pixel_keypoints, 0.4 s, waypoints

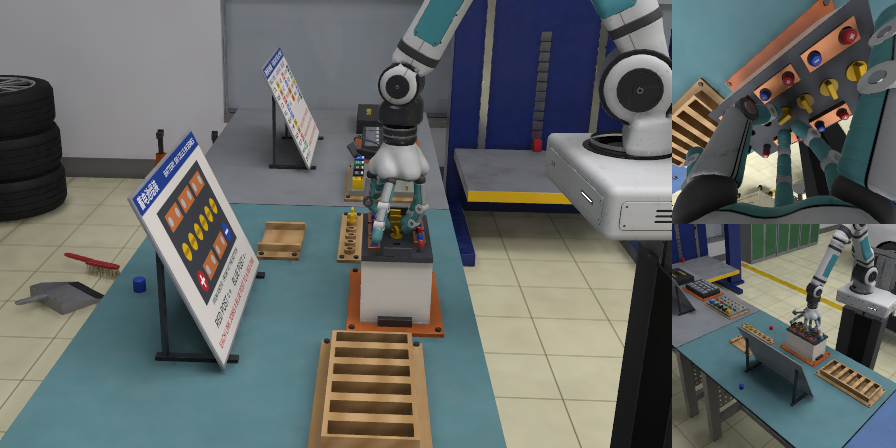R 108 -3 1519, -1 94 35, 100 2 -3, 22, tips 0 -17 146, 113 -37 129, 10 15 145, -12 17 147, -113 -37 129. Base. Camera 684, 1 -94 -34

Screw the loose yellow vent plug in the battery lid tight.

R561396499552496491565489507t500500501i500500500m500500501r502497499l500500500 B500500500
